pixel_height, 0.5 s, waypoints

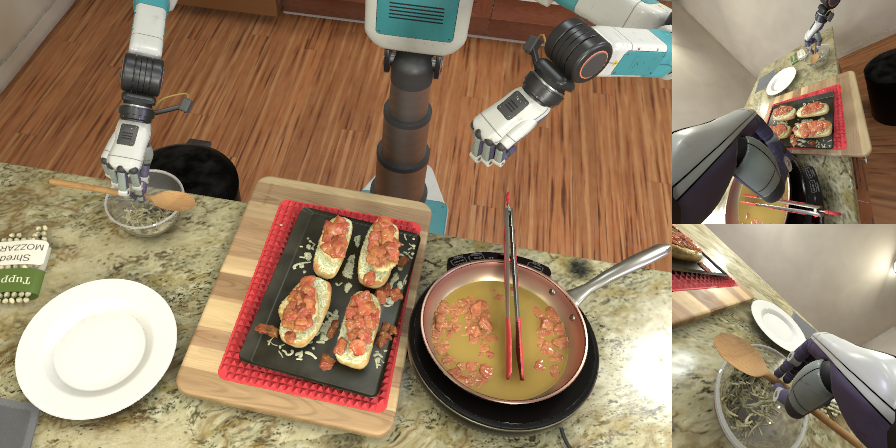R -372 967 866, -5 98 -18, -20 -19 -96, 7, tips 16 38 119, 23 60 122, 6 61 121, -8 31 76, -17 31 68. L 250 793 787, 0 100 -1, 92 0 39, 0, tips 22 -45 80, 18 -50 119, 6 -37 87, -9 -31 78, -20 -32 71. Camera 1053, 0 78 63, 100 0 0

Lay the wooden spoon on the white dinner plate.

R139192084500500500511t500493503i501504500m500503501r500500502l499501503 L486157259t500499500i500500500m500500500r500499500l500500500
